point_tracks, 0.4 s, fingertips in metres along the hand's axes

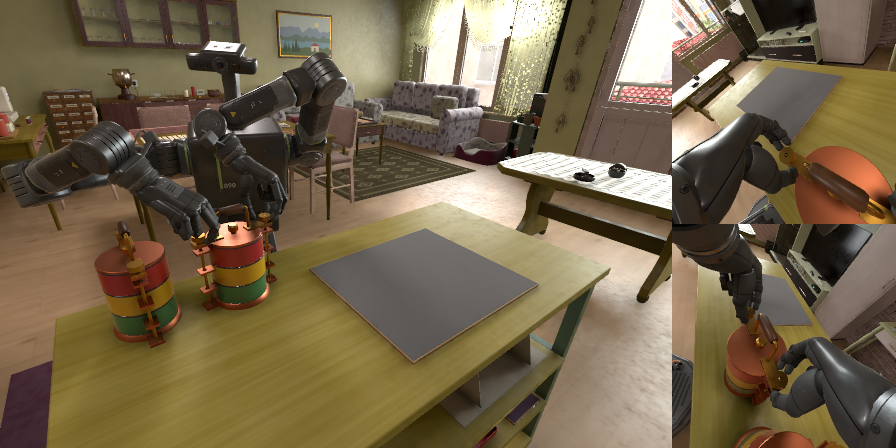R -284 23 696, 1 79 61, 99 6 -9, 33, tips 15 23 124, 24 71 125, 6 71 125, -9 40 64, -21 39 59. L -169 -23 793, 1 97 23, -99 4 -11, 34, tips 15 -22 124, 24 -71 125, 6 -71 125, -10 -40 64, -22 -39 58. Base. Camera 508, 1 -90 -43
0: (179.2, 183.7, 0.623)
1: (183.4, 233.6, 0.698)
2: (208.5, 235.2, 0.693)
3 thumb: (0.015, 0.023, 0.124)
4 index: (0.024, 0.071, 0.125)
5 middle: (0.006, 0.071, 0.125)
6 ring: (-0.009, 0.040, 0.064)
7 little: (-0.021, 0.039, 0.059)
10: (258.9, 160.7, 0.765)
11: (250.5, 213.5, 0.790)
12: (273.9, 212.7, 0.796)
13 thumb: (0.015, -0.022, 0.124)
14 index: (0.024, -0.071, 0.125)
15 middle: (0.006, -0.071, 0.125)
16 ring: (-0.010, -0.040, 0.064)
17 little: (-0.022, -0.039, 0.058)
base: (0.000, 0.000, 0.000)

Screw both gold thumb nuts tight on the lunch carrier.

0: (182.6, 183.4, 0.623)
1: (182.6, 234.6, 0.693)
2: (210.1, 233.6, 0.699)
5 middle: (0.006, 0.072, 0.125)
6 ring: (-0.009, 0.040, 0.066)
7 little: (-0.021, 0.039, 0.060)
10: (257.0, 161.0, 0.764)
11: (250.8, 214.5, 0.786)
12: (274.2, 211.9, 0.801)
13 thumb: (0.015, -0.023, 0.124)
15 middle: (0.006, -0.070, 0.125)
16 ring: (-0.010, -0.040, 0.066)
17 little: (-0.021, -0.039, 0.059)
